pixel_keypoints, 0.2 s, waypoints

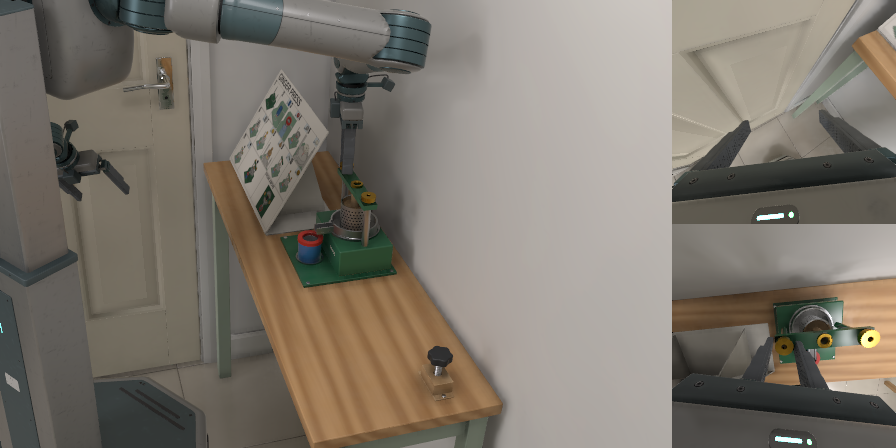R 25 -141 1881, -5 85 52, 7 52 -85, 40. L -624 -85 2144, 25 45 86, 97 -12 -22, 128. Base. Camera 1059, 5 -85 -52

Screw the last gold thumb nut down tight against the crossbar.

R512339500501402497518417503 L243417500 B500500500
